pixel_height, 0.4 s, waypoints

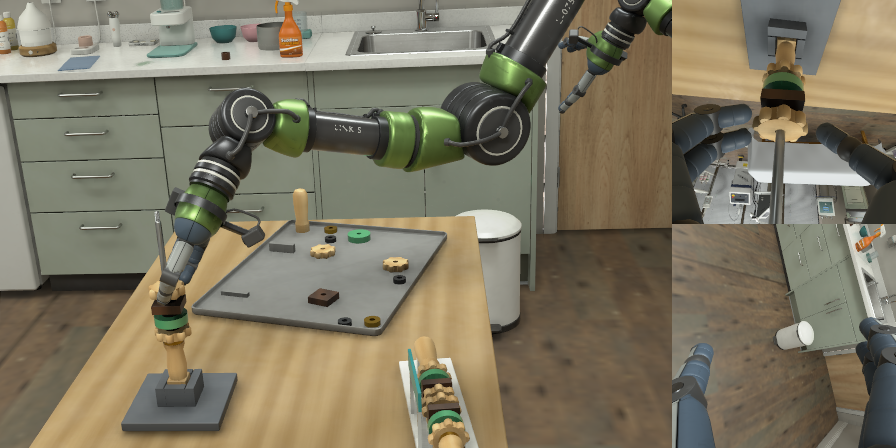R 457 434 1960, -45 54 71, 19 -72 67, 126, tips 0 -75 146, 12 74 147, -12 74 147. L -245 498 1118, -45 89 4, -8 0 -100, 53, tips 0 36 133, 12 -34 134, -12 -34 134. Base. Camera 675, -2 35 94, 100 6 0

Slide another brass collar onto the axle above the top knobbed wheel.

R566075241500500500500t500500500i500500500m500500500 L221281173500500492495t500497499i500502499m500503498 B500500500
